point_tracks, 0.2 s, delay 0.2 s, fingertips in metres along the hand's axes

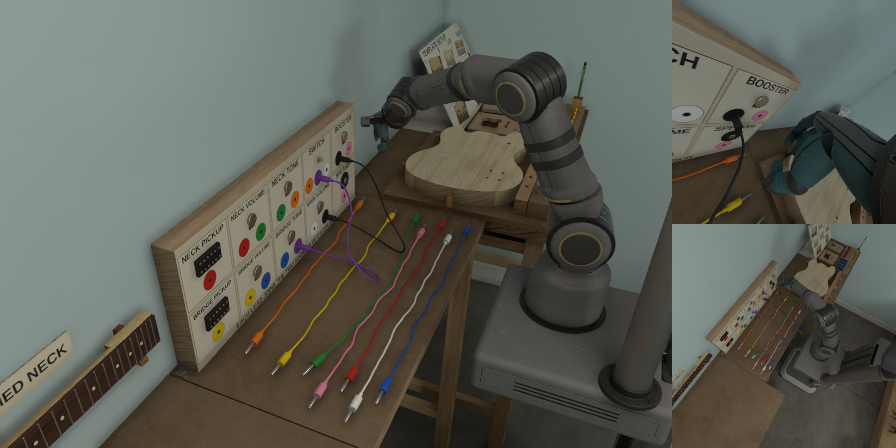R 99 -184 1376, -9 75 66, -13 -66 74, 16, tips 14 20 90, 14 59 91, 5 36 62. Base. Camera 797, -2 -84 -53
0: (384.6, 99.1, 1.297)
1: (378.6, 148.8, 1.363)
2: (375.8, 140.2, 1.389)
3 thumb: (0.014, 0.020, 0.090)
4 index: (0.014, 0.059, 0.091)
5 middle: (0.005, 0.036, 0.062)
base: (0.000, 0.000, 0.000)

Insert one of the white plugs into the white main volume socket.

0: (385.3, 98.9, 1.295)
1: (379.2, 148.7, 1.361)
2: (376.4, 140.1, 1.387)
base: (-0.040, 0.016, -0.002)
